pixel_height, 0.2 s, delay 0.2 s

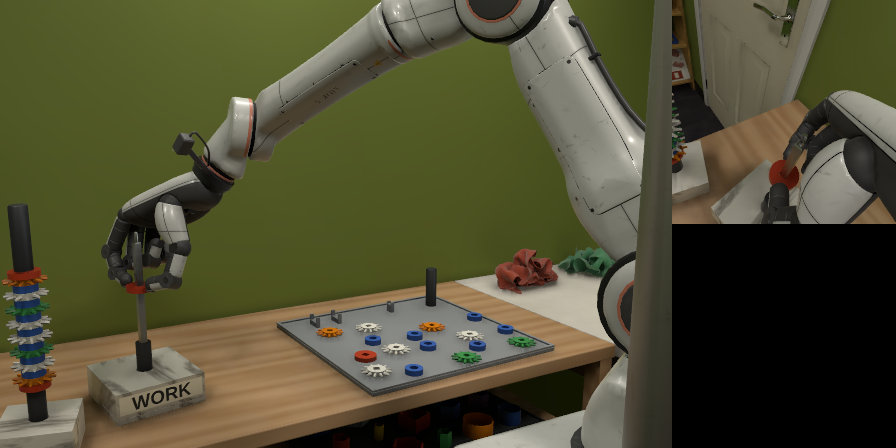R -294 278 951, -18 94 -29, -86 -1 50, 17, tips 24 39 155, 25 92 156, 9 62 97, -14 59 86, -31 57 78. Base. Camera 448, 0 19 98, 100 1 0

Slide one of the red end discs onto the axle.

R140332105500500500485t500503499i500496499m500501497r499501497l501501498 B500500500
